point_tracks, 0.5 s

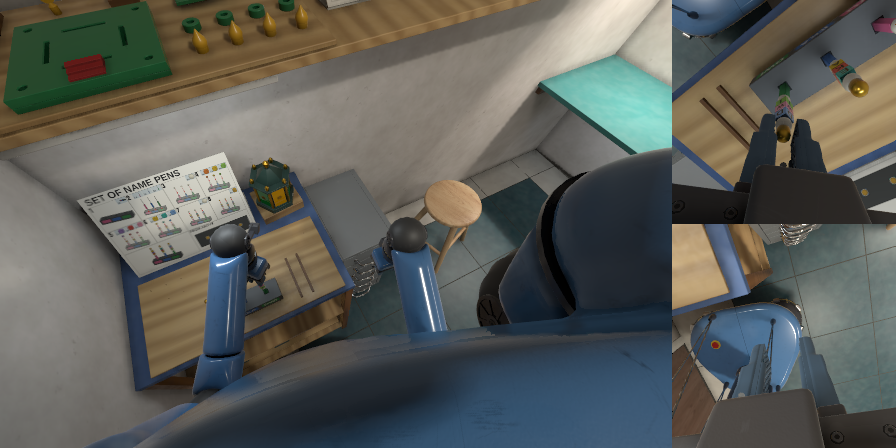R 134 116 773, -4 42 91, 94 -30 18, 28. L -219 150 786, 0 50 86, -94 -29 18, 17. Base. Camera 927, 0 -50 -87
0: (394.3, 251.4, 0.664)
1: (376.4, 268.8, 0.769)
2: (392.3, 263.0, 0.778)
10: (243.5, 260.5, 0.683)
11: (249.8, 275.3, 0.789)
12: (261.7, 279.7, 0.783)
base: (0.000, 0.000, 0.000)

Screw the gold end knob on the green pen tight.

0: (394.2, 251.5, 0.664)
1: (376.3, 268.8, 0.769)
2: (392.3, 263.0, 0.778)
10: (243.4, 260.6, 0.682)
11: (250.9, 276.2, 0.788)
12: (260.5, 279.1, 0.784)
